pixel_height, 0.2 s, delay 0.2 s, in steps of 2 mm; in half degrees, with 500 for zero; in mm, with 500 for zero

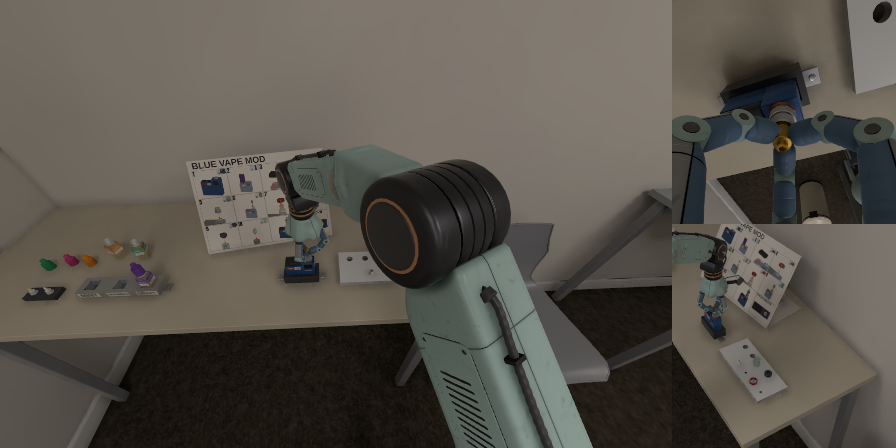R -80 538 449, 0 100 0, 71 0 -71, 8, tips 0 -14 132, 10 7 132, -10 6 132. Camera 1498, 0 69 73, 100 0 0

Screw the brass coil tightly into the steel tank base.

R306252480500495500498t500499500i501500500m499500500
